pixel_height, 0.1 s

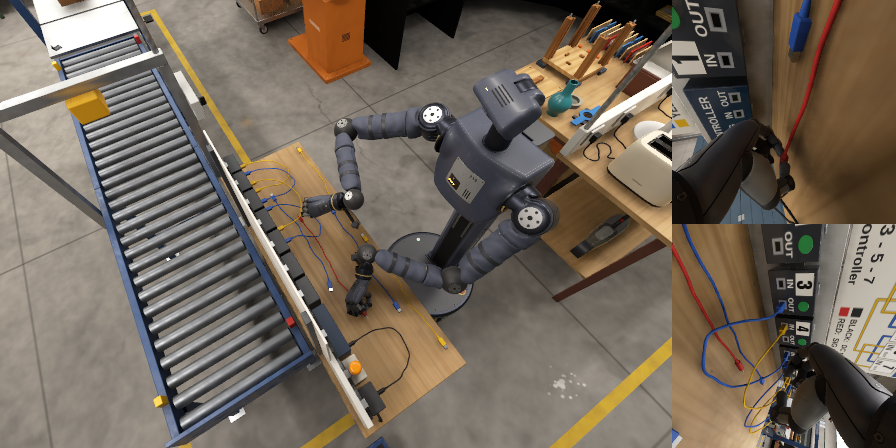R -120 1098 704, -40 64 65, -85 0 -53, 12, tips 17 28 106, 18 66 108, 6 43 74, -10 40 66, -21 39 60. L 77 1207 310, 42 65 -64, 83 -1 55, 1, tips 18 -35 106, 18 -59 107, 7 -44 66, -9 -40 58, -21 -40 53. Base. Camera 1227, -2 87 49, 100 2 0

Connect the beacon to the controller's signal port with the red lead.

R311206128500497500499t500500500i499500500m500500500r500500500l500500500 L370312046500501500499t500498499i501504499m500500498r500500499l500499499 B500500500
